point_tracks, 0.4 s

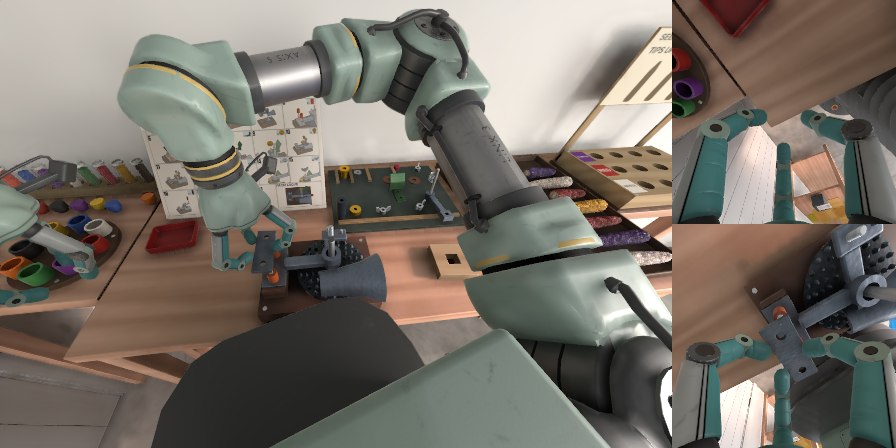R -132 46 383, 8 71 70, 60 53 -60, 34, tips 0 -24 131, 26 16 134, -19 9 130. L -386 70 316, -1 67 74, 99 -8 8, 45, tips 0 30 146, 27 -15 147, -26 -16 146. Base. Head -22 47. Camera 429, 0 -68 -73
0: (229.2, 193.9, 0.298)
1: (251.9, 240.9, 0.399)
2: (264.5, 260.1, 0.366)
3: (0.000, -0.024, 0.131)
4: (0.026, 0.016, 0.134)
5: (-0.019, 0.009, 0.130)
10: (-43.3, 211.8, 0.228)
11: (86.7, 270.2, 0.319)
12: (36.5, 274.4, 0.314)
13: (0.000, 0.030, 0.146)
14: (0.027, -0.015, 0.147)
15: (-0.026, -0.016, 0.146)
base: (0.000, 0.000, 0.000)
head: (-0.384, 0.821)

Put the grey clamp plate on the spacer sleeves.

0: (234.1, 198.8, 0.315)
1: (259.5, 246.6, 0.409)
2: (268.6, 259.3, 0.384)
3: (0.000, -0.021, 0.130)
4: (0.016, 0.008, 0.129)
5: (-0.015, 0.011, 0.129)
10: (-42.8, 211.7, 0.228)
11: (86.9, 270.1, 0.319)
12: (36.6, 274.3, 0.314)
13: (0.000, 0.031, 0.146)
